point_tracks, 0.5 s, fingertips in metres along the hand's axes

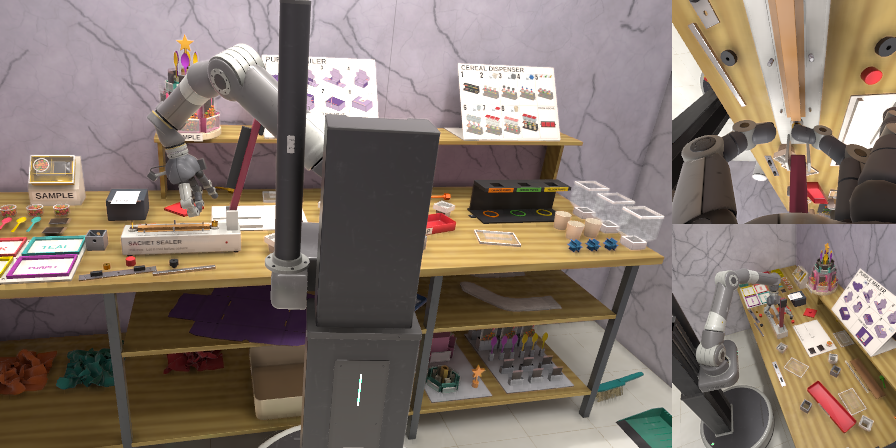R -407 -34 1554, 23 92 32, -3 -32 95, 18, tips 0 -22 158, 30 124 157, 0 19 160, -30 125 157. Base. Camera 739, 7 -91 -40
0: (183.9, 173.0, 1.515)
1: (195.7, 213.6, 1.536)
2: (198.4, 209.7, 1.572)
3 thumb: (0.000, -0.022, 0.158)
4 index: (0.030, 0.124, 0.157)
5 middle: (0.000, 0.019, 0.160)
6 ring: (-0.030, 0.125, 0.157)
base: (0.000, 0.000, 0.000)

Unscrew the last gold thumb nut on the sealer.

0: (197.9, 176.3, 1.543)
1: (207.7, 216.2, 1.569)
2: (216.5, 210.9, 1.597)
3 thumb: (0.000, -0.023, 0.158)
5 middle: (0.000, 0.020, 0.160)
